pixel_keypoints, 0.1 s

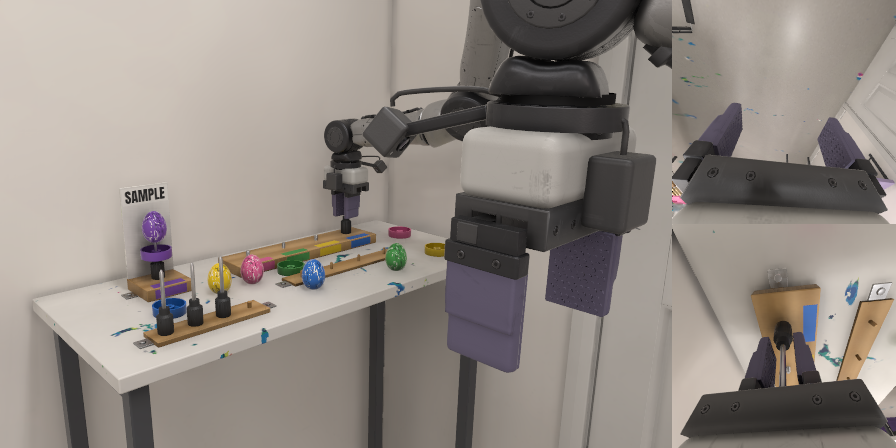R 22 -29 1394, 0 97 25, 72 17 -67, 25. L 113 49 345, -1 97 25, 73 -16 67, 94. Base. Camera 396, 0 -97 -25

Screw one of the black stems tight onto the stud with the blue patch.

R509402500500478494518480507 L718308501 B500500500
